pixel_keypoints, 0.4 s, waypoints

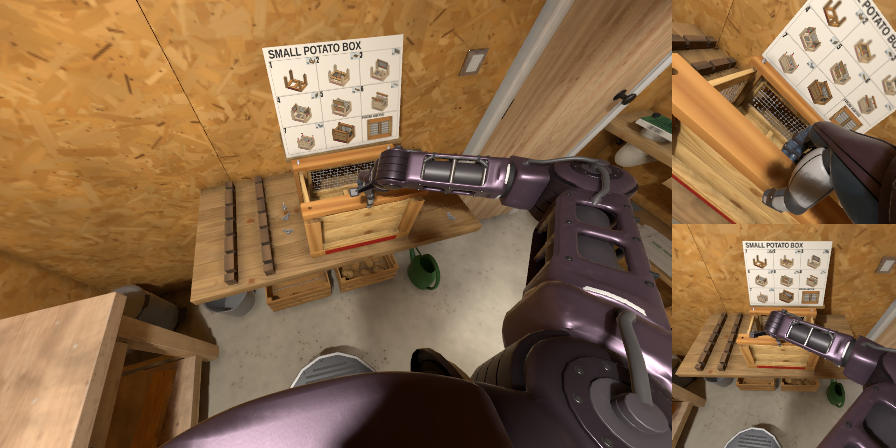R 82 -73 620, 4 59 81, -25 -78 58, 38, tips 12 14 105, 17 64 105, 4 65 105, -11 65 103, -23 60 92. Base. Head -11 54. Camera 701, 0 -58 -81

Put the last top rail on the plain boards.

R531412515531472521525455506t501528492i500485497m500491498r500496499l500500500 B500500500
